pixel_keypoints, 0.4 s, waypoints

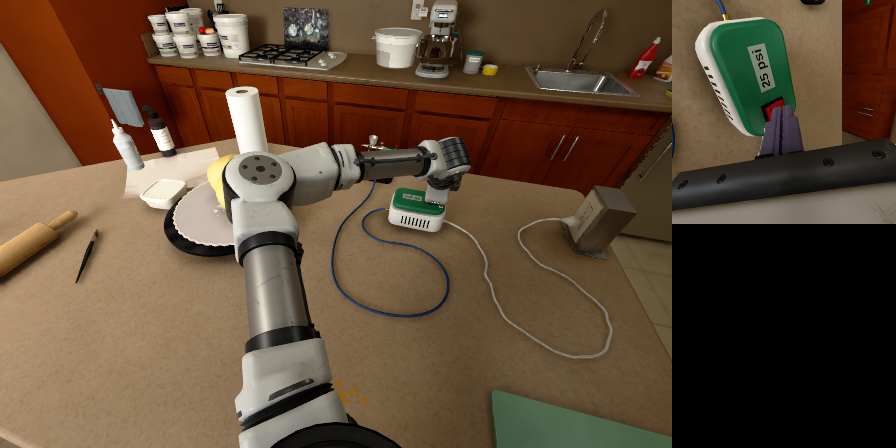R 256 -85 765, 19 17 97, 21 -97 13, 1. Base. Head 0 42. Camera 1479, 0 -74 -67

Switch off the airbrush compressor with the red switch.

R603430501595459501596444502 B500500500
